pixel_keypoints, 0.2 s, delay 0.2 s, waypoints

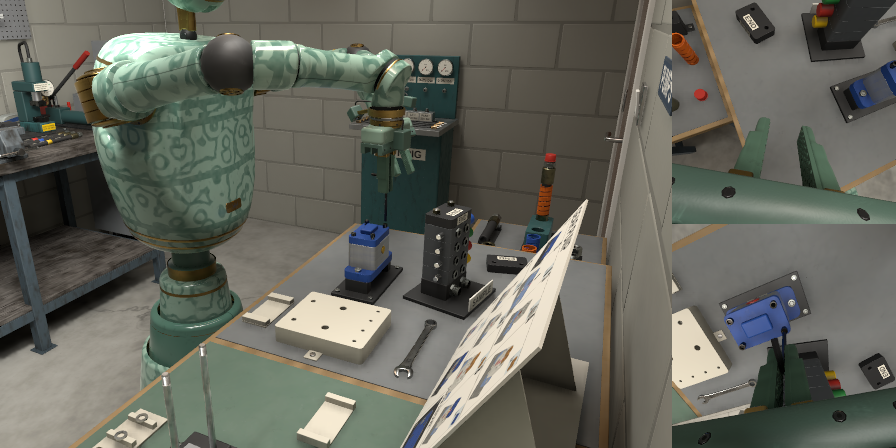R 97 -75 1056, 2 94 35, 56 -30 77, 4. L 157 -128 1264, 30 94 -17, -85 19 -49, 30. Base. Camera 506, 0 -93 -35

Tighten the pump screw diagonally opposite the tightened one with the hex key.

R549350496550444497546440495 L549349500 B500500500
